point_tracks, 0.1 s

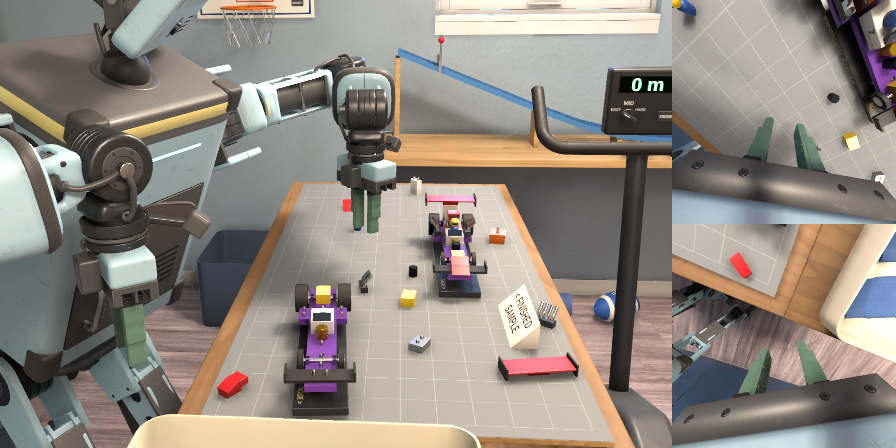R -228 134 776, 1 94 34, 51 28 -81, 38. L 54 -1 1275, 1 94 33, 61 26 -75, 30. Base. Camera 528, -1 -94 -34
0: (116.9, 242.6, 0.736)
1: (123.0, 332.9, 0.799)
2: (137.0, 354.8, 0.752)
10: (364.9, 158.2, 1.235)
11: (373.6, 225.9, 1.256)
12: (356.0, 218.9, 1.293)
base: (0.000, 0.000, 0.000)

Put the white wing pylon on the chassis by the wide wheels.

0: (116.7, 242.3, 0.736)
1: (122.8, 332.6, 0.799)
2: (136.8, 354.5, 0.752)
10: (372.3, 150.3, 1.295)
11: (382.3, 214.4, 1.319)
12: (361.8, 209.2, 1.350)
